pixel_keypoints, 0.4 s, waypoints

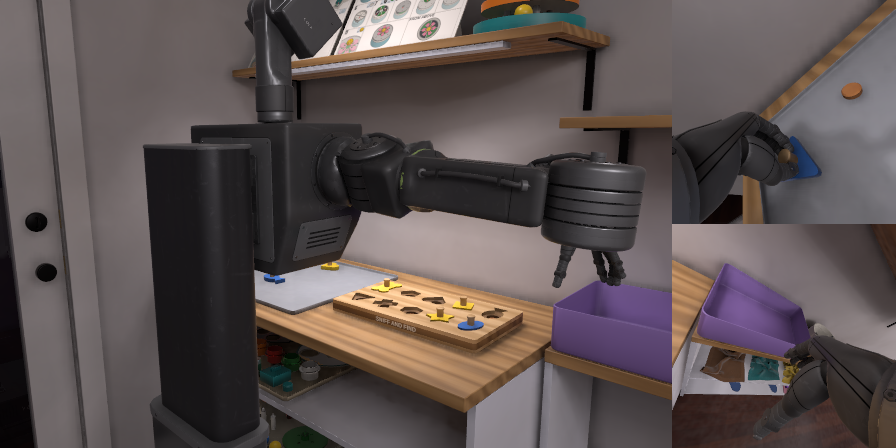R 428 98 915, 1 98 18, 97 -5 23, 81, tips 13 -10 103, 18 89 104, 3 90 105, -11 90 102, -24 88 86. L -372 153 1713, 1 98 18, 75 11 -66, 12, tips 13 -27 105, 20 -52 105, 5 -51 105, -8 -34 56, -17 -33 50. Base. Camera 480, -1 -98 -18

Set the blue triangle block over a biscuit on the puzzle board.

R749481500 L384505498388560500384558496t500493498i499503499m500502498r500500497l500500498 B500500500
